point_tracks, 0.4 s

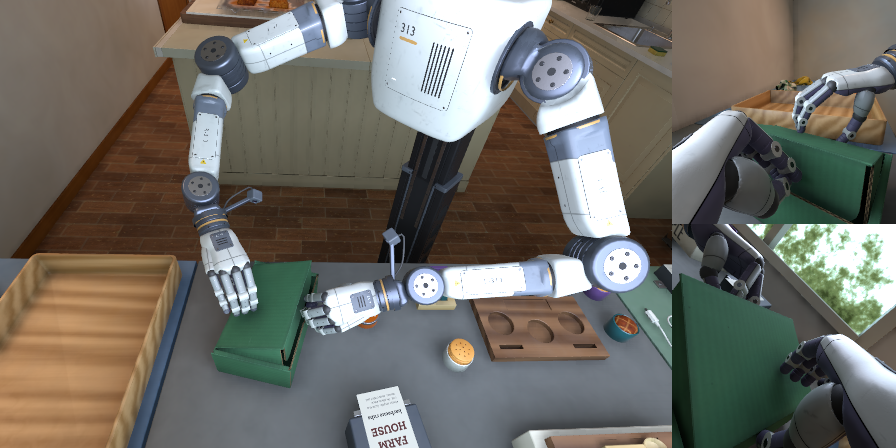R -183 143 685, 11 92 36, 51 26 -82, 64, tips 15 8 124, 20 87 125, 4 86 125, -12 87 122, -28 89 109. L -54 155 682, -74 24 63, 63 -9 77, 0, tips 10 -44 120, 23 -44 123, 2 -52 126, -13 -51 121, -27 -53 109. Base. Camera 696, 8 -71 -70
0: (229.6, 240.1, 0.642)
1: (236.9, 286.3, 0.720)
2: (249.3, 304.7, 0.651)
3: (0.015, 0.008, 0.124)
4: (0.020, 0.087, 0.125)
5: (0.004, 0.086, 0.125)
6: (-0.012, 0.087, 0.122)
7: (-0.028, 0.089, 0.109)
10: (355.1, 295.0, 0.607)
11: (311.2, 300.2, 0.690)
12: (304.2, 302.9, 0.674)
13: (0.010, -0.044, 0.120)
14: (0.023, -0.044, 0.123)
15: (0.002, -0.052, 0.126)
16: (-0.013, -0.051, 0.121)
17: (-0.027, -0.053, 0.109)
base: (0.000, 0.000, 0.000)

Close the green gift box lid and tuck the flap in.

0: (234.9, 243.4, 0.642)
1: (238.3, 288.2, 0.721)
2: (251.9, 307.4, 0.657)
3: (0.015, 0.010, 0.125)
4: (0.022, 0.086, 0.126)
10: (361.8, 294.6, 0.602)
11: (317.7, 299.6, 0.687)
12: (308.6, 303.2, 0.667)
13: (0.010, -0.033, 0.122)
14: (0.026, -0.061, 0.128)
15: (0.001, -0.061, 0.127)
16: (-0.013, -0.061, 0.122)
17: (-0.028, -0.060, 0.110)
